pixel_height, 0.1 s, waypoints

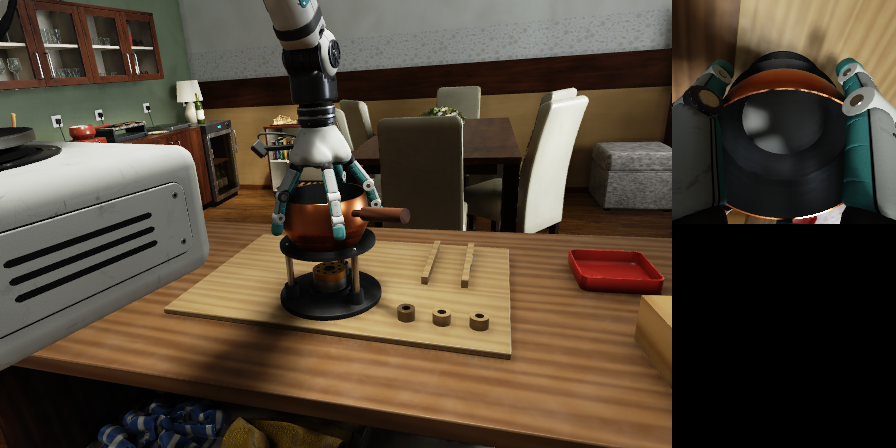R -34 231 725, 1 100 1, 85 -1 53, 158, tips 0 -89 147, 87 -28 147, 53 72 147, -51 72 147, -89 -29 145. Base. Camera 393, -2 32 95, 100 7 0

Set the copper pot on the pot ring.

R324214162499500501500t500500500i500499500m500499500r499500500l500500499 B501500500
